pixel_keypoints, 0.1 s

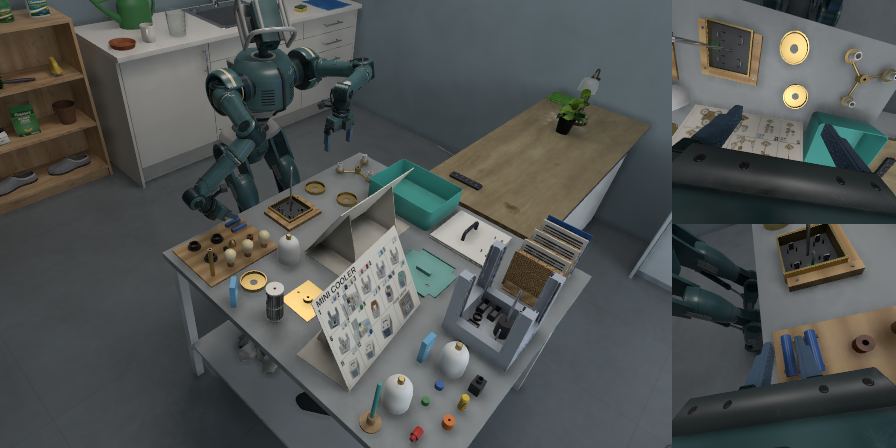R -399 -37 1791, 43 23 87, 73 48 -49, 30. L 8 -314 1818, -8 77 63, 68 -42 59, 110. Base. Camera 1193, 8 -77 -63

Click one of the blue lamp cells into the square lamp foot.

R375479507392486506400495506 B500500500
